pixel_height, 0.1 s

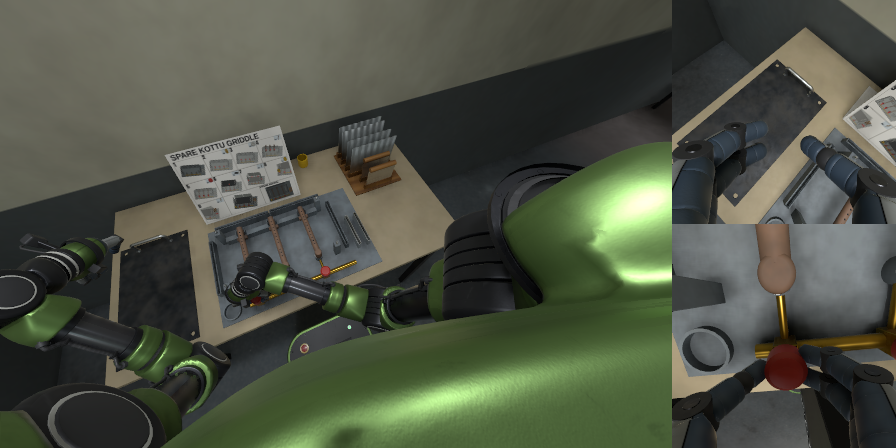R -268 780 140, 0 100 0, 92 0 39, 25, tips 0 -22 145, 12 21 146, -12 20 146. L -556 515 187, -46 83 31, 48 -6 88, 30, tips 0 24 145, 12 -23 147, -12 -23 147. Base. Camera 845, 0 88 48, 100 0 0

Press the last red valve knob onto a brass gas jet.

R256299052500500500485t500521492i500480493m500484494 L104258330500500500501t500501500i500500500m500499500 B500500500
